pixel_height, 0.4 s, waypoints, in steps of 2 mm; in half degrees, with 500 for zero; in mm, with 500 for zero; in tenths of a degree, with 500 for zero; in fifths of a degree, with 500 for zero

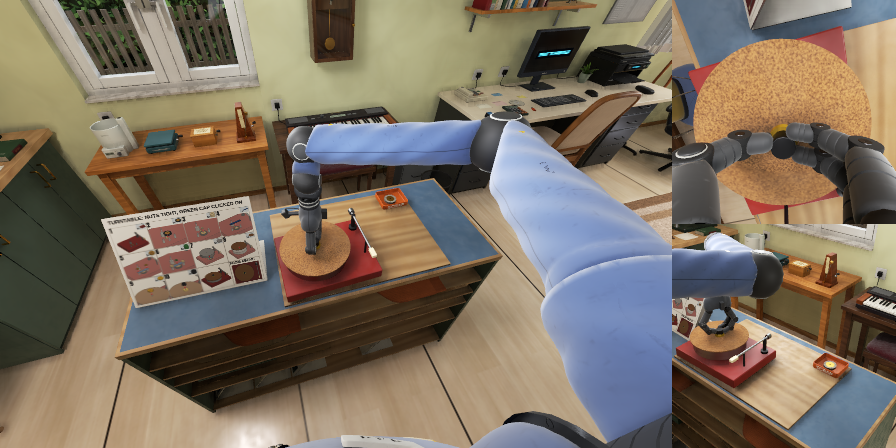R -77 699 585, 0 100 1, 1 -1 100, 17, tips 0 -24 158, 15 11 159, -15 20 161. Base. Head -7 46. Camera 1682, 0 72 69, 100 0 0

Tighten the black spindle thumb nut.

R312242491500500500505t500496500i500503500m500503500 B500500500
